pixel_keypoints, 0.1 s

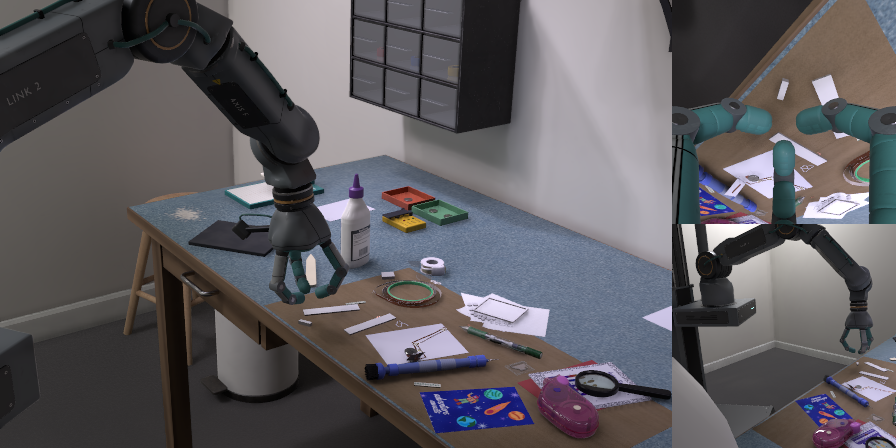R -41 112 1365, 13 93 33, 67 -33 66, 22, tips 0 -19 133, 16 9 132, -16 9 132. Camera 651, 1 -93 -37

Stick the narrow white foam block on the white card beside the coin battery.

R461504502462622500482605503t500500500i500500500m500500500
